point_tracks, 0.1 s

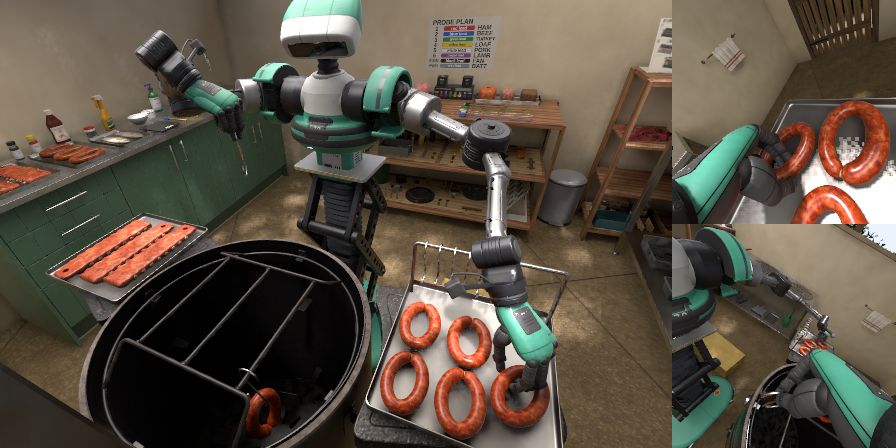R -234 -211 795, 14 70 70, 94 12 -31, 0, tips 12 41 124, 17 48 125, 6 45 63, -10 43 56, -22 41 51. L 308 267 595, 2 85 53, -42 -48 77, 20, tips 15 -29 124, 23 -65 125, 7 -63 125, -10 -40 62, -21 -39 56. Base. Camera 1566, -6 -83 -56
0: (217.0, 83.6, 0.712)
1: (232.9, 133.6, 0.799)
2: (240.1, 134.0, 0.792)
3: (0.012, 0.041, 0.124)
4: (0.017, 0.048, 0.125)
5: (0.006, 0.045, 0.063)
6: (-0.010, 0.043, 0.056)
7: (-0.022, 0.041, 0.051)
10: (528.2, 327.6, 0.531)
11: (499.8, 364.9, 0.610)
12: (518.1, 383.3, 0.579)
13: (0.015, -0.029, 0.124)
14: (0.023, -0.065, 0.125)
15: (0.007, -0.063, 0.125)
16: (-0.010, -0.040, 0.062)
17: (-0.021, -0.039, 0.056)
base: (0.000, 0.000, 0.000)

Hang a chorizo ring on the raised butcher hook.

0: (217.0, 83.5, 0.712)
1: (232.8, 133.6, 0.799)
2: (240.0, 133.9, 0.793)
3: (0.016, 0.055, 0.120)
4: (0.019, 0.036, 0.120)
6: (-0.010, 0.044, 0.056)
7: (-0.022, 0.042, 0.052)
10: (528.2, 327.5, 0.531)
11: (503.0, 368.0, 0.604)
12: (514.6, 379.7, 0.585)
13: (0.016, -0.045, 0.120)
14: (0.022, -0.058, 0.123)
15: (0.006, -0.055, 0.123)
16: (-0.010, -0.040, 0.059)
17: (-0.021, -0.039, 0.054)
